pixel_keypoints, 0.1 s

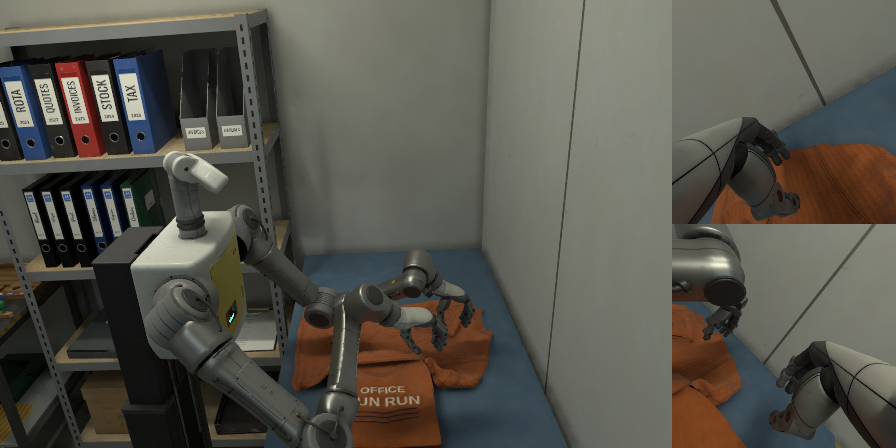R 230 309 1404, 32 84 43, 92 -38 7, 32, tips 15 27 134, 25 75 135, 6 75 135, -11 75 131. L 357 299 1661, 7 91 40, -99 12 -10, 47, tips 13 -19 134, 25 -83 135, 7 -83 135, -11 -83 132. Base. Camera 1077, -7 -92 -40

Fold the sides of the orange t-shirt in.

R576624500580684500597674500t500499500i500501500m500500500 L618600490608651493627651487t500500500i500501500m500501500r500500500 B500500500
